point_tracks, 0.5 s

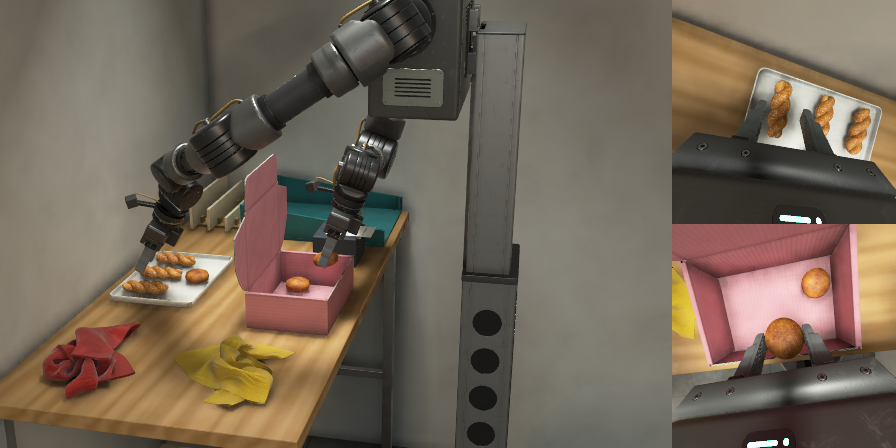R -22 71 1973, -34 87 36, 16 -32 93, 50. L -430 84 2045, -46 77 44, 16 -41 90, 48. Base. Camera 828, 0 -95 -33
0: (343.9, 207.3, 1.930)
1: (322.1, 261.4, 1.940)
2: (327.7, 249.9, 2.006)
10: (164.5, 219.0, 1.992)
11: (149.6, 253.6, 2.075)
12: (139.2, 267.2, 2.014)
base: (0.000, 0.000, 0.000)

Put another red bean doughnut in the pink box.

0: (344.3, 236.1, 1.951)
1: (322.6, 289.3, 1.962)
2: (328.4, 277.1, 2.027)
10: (161.8, 237.4, 2.008)
11: (147.2, 270.9, 2.091)
12: (137.6, 284.7, 2.033)
